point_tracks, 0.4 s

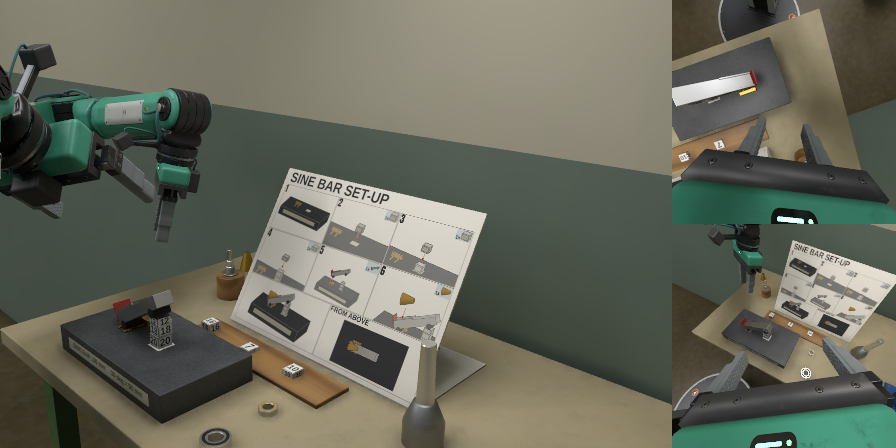R -273 -29 734, 27 39 88, 96 -15 -23, 110. L -304 9 1117, -24 95 22, -30 -29 91, 52. Base. Camera 1343, 2 -96 -30
0: (24.1, 145.7, 0.628)
1: (48.1, 206.7, 0.749)
2: (147.8, 189.1, 0.719)
10: (173.5, 161.9, 1.091)
11: (159.6, 222.6, 1.150)
12: (161.8, 234.7, 1.084)
base: (0.000, 0.000, 0.000)

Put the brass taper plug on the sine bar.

0: (24.0, 145.6, 0.628)
1: (48.1, 206.6, 0.749)
2: (147.7, 188.9, 0.719)
10: (185.6, 162.7, 1.136)
11: (159.8, 221.8, 1.175)
12: (174.4, 232.4, 1.119)
